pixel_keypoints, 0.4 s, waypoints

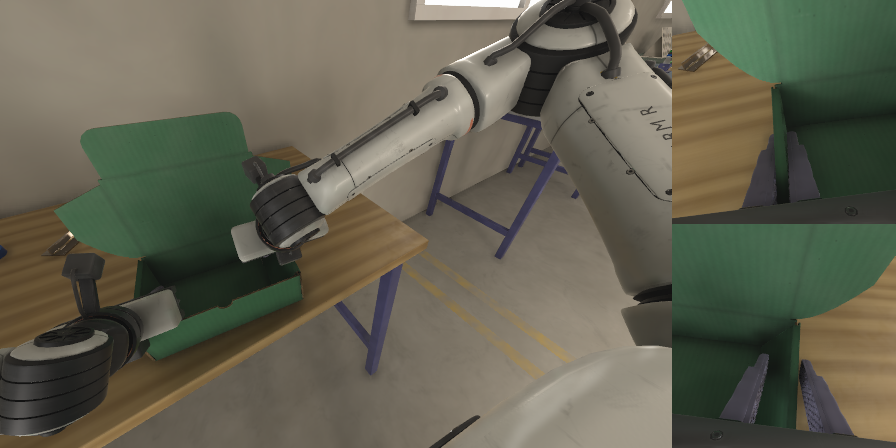R -118 45 508, -26 22 94, 90 -29 32, 39. L -324 128 451, -37 1 93, 89 -29 35, 9. Base. Camera 408, 0 -78 -63

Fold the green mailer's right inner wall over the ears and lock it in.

R453542562435536557451529540 L292645507324603501312610508 B500500500
